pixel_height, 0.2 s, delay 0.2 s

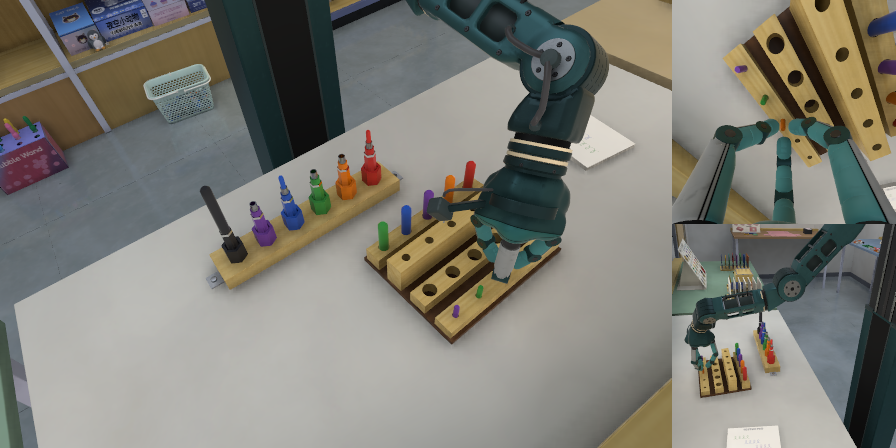R 161 485 321, 0 100 0, 43 -1 90, 15, tips 0 -16 153, 13 8 152, -14 8 152. Camera 546, -9 77 64, 99 11 0

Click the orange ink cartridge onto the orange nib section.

R501268043500500500490t500505500i496498500m504498500
